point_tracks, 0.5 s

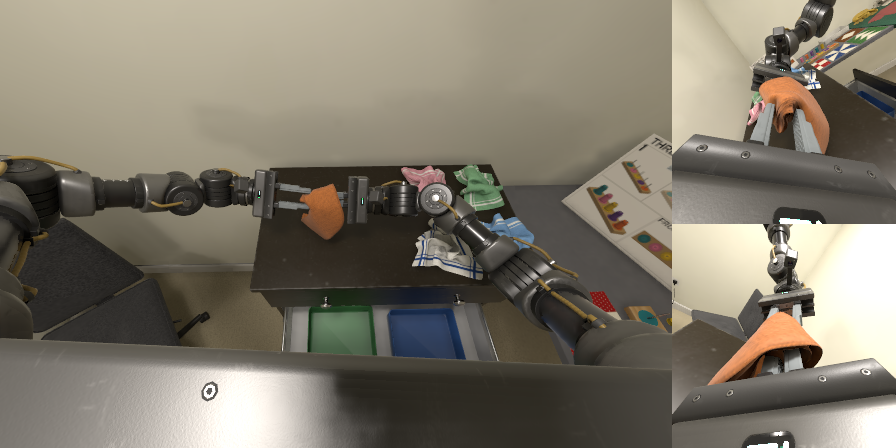R -44 -62 634, -100 -3 2, 2 -97 -25, 4. L -75 -62 632, 99 11 10, -13 97 20, 27. Base. Camera 1051, 0 -54 -84
0: (366.1, 199.2, 0.631)
1: (317.3, 202.6, 0.637)
2: (317.4, 192.9, 0.631)
10: (254.7, 191.6, 0.620)
11: (303.5, 207.1, 0.637)
12: (305.6, 187.9, 0.627)
base: (0.000, 0.000, 0.000)

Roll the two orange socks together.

0: (365.8, 199.3, 0.631)
1: (317.0, 201.9, 0.637)
2: (317.0, 193.6, 0.632)
10: (254.9, 191.8, 0.620)
11: (304.2, 203.4, 0.635)
12: (305.4, 192.0, 0.629)
